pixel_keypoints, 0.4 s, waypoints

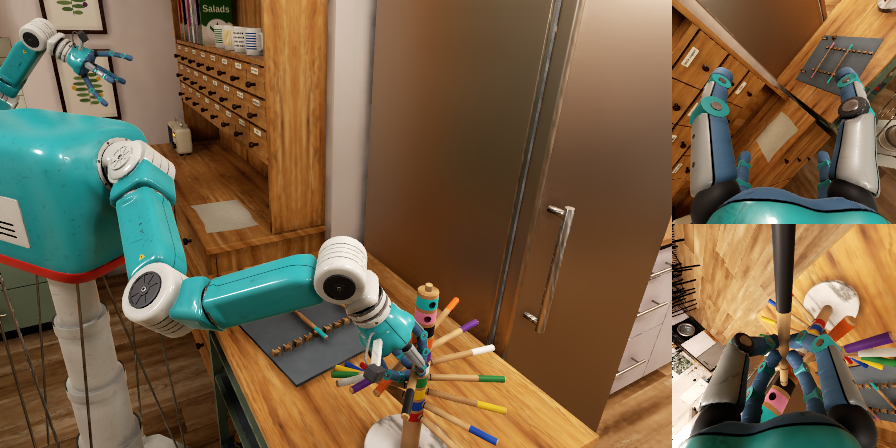R 118 217 700, 52 73 44, -48 -18 86, 13, tips 0 -14 122, 14 0 122, 0 13 123, -13 0 123. L -622 -407 1301, 82 47 33, 22 27 -94, 126, tips 0 73 123, 73 0 123, 0 -73 123, -73 0 123. Base. Camera 1628, 2 -91 -41

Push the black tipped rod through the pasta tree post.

R544614551584691556575683539t500514492i479504487m499474482r524504484 L239247500 B500500500
